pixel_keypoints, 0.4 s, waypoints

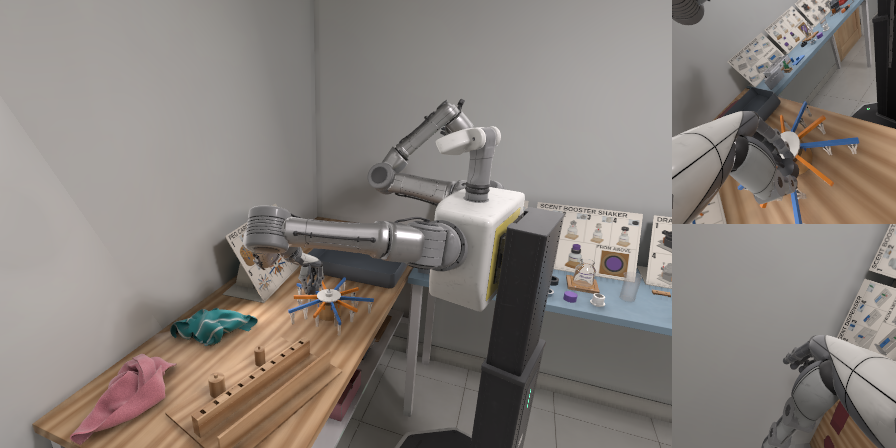R 419 -426 1762, -57 -37 73, 73 19 66, 104, tips 9 -10 133, 25 112 135, 7 113 135, -11 113 131. L -83 221 1466, 1 94 35, -73 24 -64, 21, tips 15 -29 134, 25 -66 136, 6 -67 135, -11 -61 132. Base. Camera 893, 0 -93 -36

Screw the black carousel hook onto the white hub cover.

R622355501590338501607354501t500500500i500500500 L490538549489585551493580546t502480494i498513495m500507497r500499500 B500500500
